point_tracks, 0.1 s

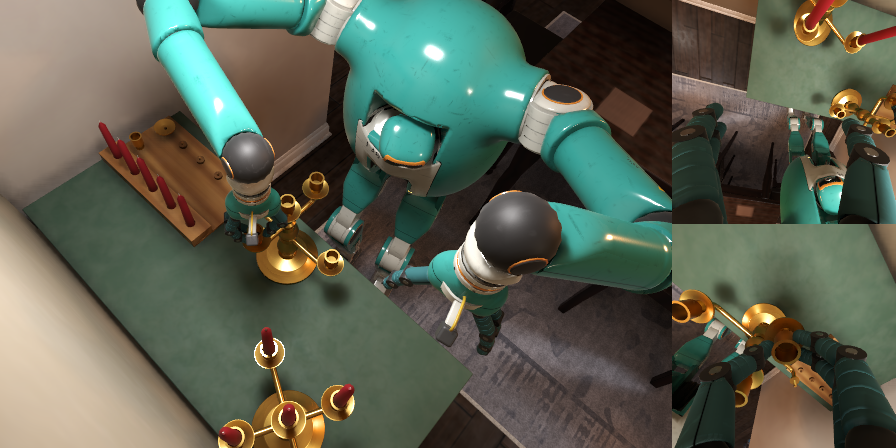R -149 15 840, -11 46 88, -99 5 -15, 20, tips 0 -19 145, 12 18 147, -12 20 147. L 138 117 605, -10 47 88, -85 -50 17, 126, tips 0 75 145, 12 -74 147, -12 -74 147. Base. Camera 1014, 10 -47 -88
0: (252.0, 198.4, 0.735)
1: (266.3, 230.3, 0.843)
2: (244.5, 231.6, 0.837)
3: (0.000, -0.019, 0.145)
4: (0.012, 0.018, 0.147)
5: (-0.012, 0.020, 0.147)
10: (469.5, 277.4, 0.500)
11: (390.4, 281.2, 0.618)
12: (486.5, 339.0, 0.592)
13: (0.000, 0.075, 0.145)
14: (0.012, -0.074, 0.147)
15: (-0.012, -0.074, 0.147)
base: (0.000, 0.000, 0.000)

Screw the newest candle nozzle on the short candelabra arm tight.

0: (252.1, 198.2, 0.734)
1: (261.7, 233.1, 0.839)
2: (249.2, 228.3, 0.840)
3: (0.000, -0.010, 0.142)
4: (0.012, 0.010, 0.144)
5: (-0.012, 0.010, 0.144)
10: (470.2, 276.6, 0.499)
11: (390.9, 280.6, 0.617)
12: (487.0, 338.5, 0.592)
